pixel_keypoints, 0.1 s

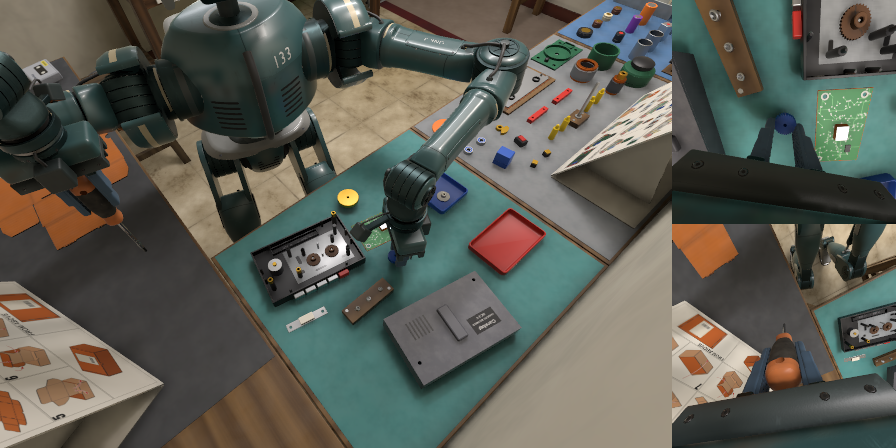R -358 -34 561, 4 54 84, 91 -37 19, 32. L 124 59 738, 5 56 82, -18 -81 56, 25. Base. Camera 676, -5 -56 -83

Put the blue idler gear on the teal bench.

R207379499255468505269461494 L566496513559540502562553521 B500500500
